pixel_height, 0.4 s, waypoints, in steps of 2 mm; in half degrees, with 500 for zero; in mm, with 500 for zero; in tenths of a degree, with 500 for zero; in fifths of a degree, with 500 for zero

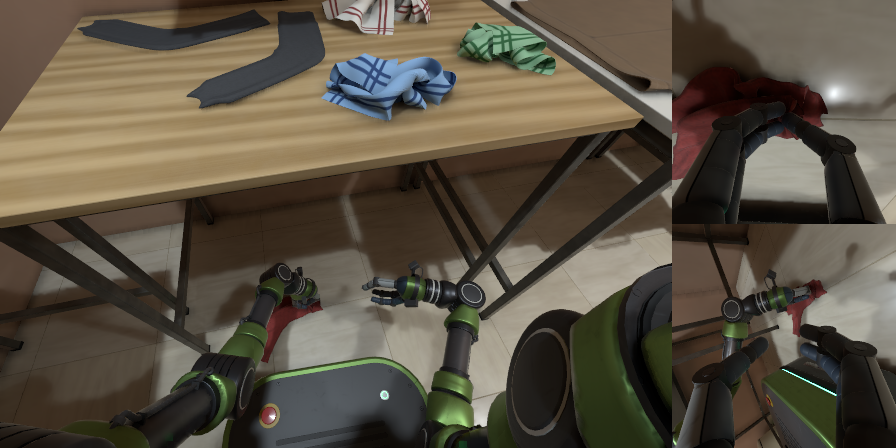R 101 761 312, -80 57 18, 56 82 -13, 34, tips 0 -26 145, 12 25 147, -12 25 147. L -106 1009 369, 0 100 -1, 99 0 15, 0, tips 0 6 144, 12 -7 145, -12 -6 145. Base. Head -9 54. Camera 1042, 0 81 58, 100 0 0

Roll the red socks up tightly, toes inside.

R371291141500500500501t500500500i500500500m500500500 L306303012500500500500t500499499i500501500m500501499 B500500500 E500500
